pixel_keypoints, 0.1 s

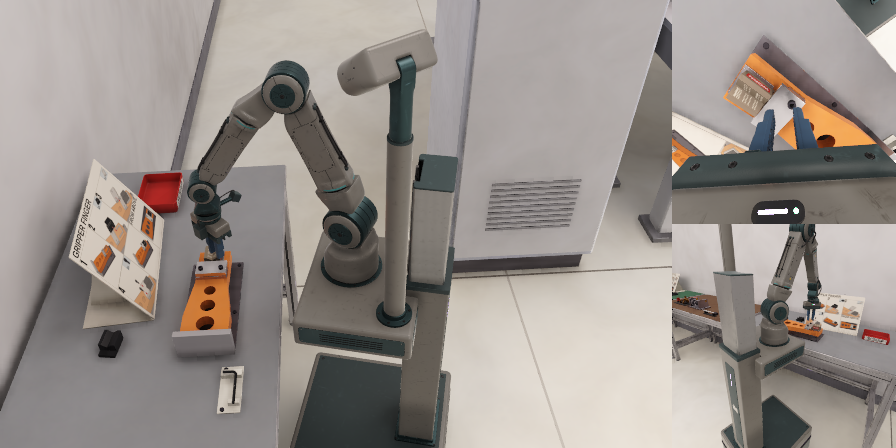R -326 73 1779, 3 75 66, 72 44 -53, 22. Base. Camera 1356, -4 -75 -66

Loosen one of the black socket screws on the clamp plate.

R375502505378545505387556505 B500500500
